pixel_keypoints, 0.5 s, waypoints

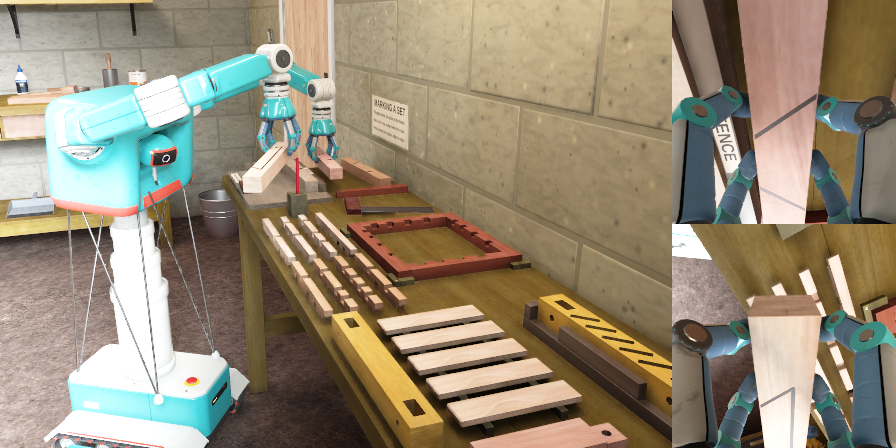R -133 -181 1551, 5 95 29, 60 20 -77, 51, tips 0 -32 122, 32 0 122, 0 33 122, -32 0 122. L -43 -212 2042, 1 95 31, 51 -28 81, 51, tips 0 32 122, 33 0 122, 0 -33 122, -32 0 122. Base. Camera 508, -2 -95 -31

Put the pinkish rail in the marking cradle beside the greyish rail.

R441312501438385496451389503t500526489i461497479m501459473r540498472 L475307478485364470468366487t500471485i460500476m500540477r540500477 B500500500
